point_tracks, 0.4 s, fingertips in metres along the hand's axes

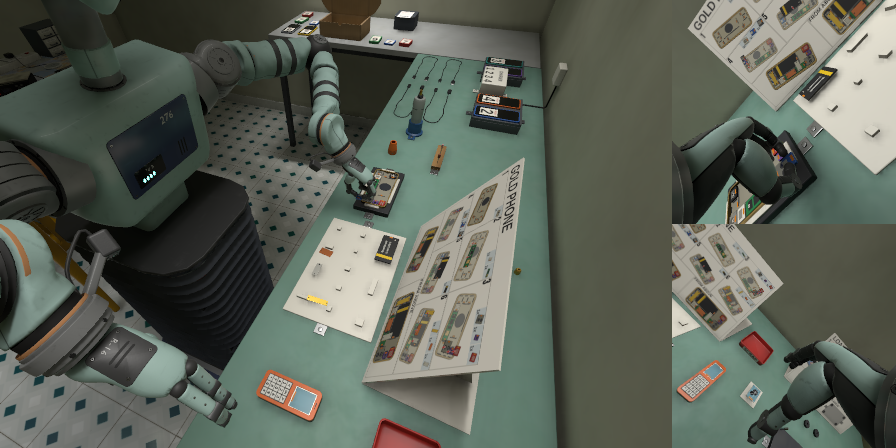R -156 172 337, 2 67 74, 93 27 -27, 81, tips 13 -10 103, 18 89 104, 3 90 105. L 66 -72 862, 2 68 74, -93 -26 27, 5, tips 15 -25 91, 15 -49 92, 5 -37 55. Base. Camera 629, -2 -67 -74
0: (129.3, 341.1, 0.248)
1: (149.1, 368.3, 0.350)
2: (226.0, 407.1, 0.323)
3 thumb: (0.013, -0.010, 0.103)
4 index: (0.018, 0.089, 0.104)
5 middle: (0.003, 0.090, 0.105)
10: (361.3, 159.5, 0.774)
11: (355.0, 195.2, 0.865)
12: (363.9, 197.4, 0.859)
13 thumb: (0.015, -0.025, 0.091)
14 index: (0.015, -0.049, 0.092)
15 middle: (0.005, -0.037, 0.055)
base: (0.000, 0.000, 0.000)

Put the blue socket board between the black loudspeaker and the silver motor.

0: (129.4, 341.3, 0.248)
1: (149.1, 368.5, 0.350)
2: (226.0, 407.3, 0.323)
10: (382.3, 140.0, 0.829)
11: (375.3, 175.6, 0.920)
12: (382.0, 177.2, 0.915)
13 thumb: (0.015, -0.032, 0.088)
14 index: (0.016, -0.044, 0.089)
15 middle: (0.005, -0.038, 0.053)
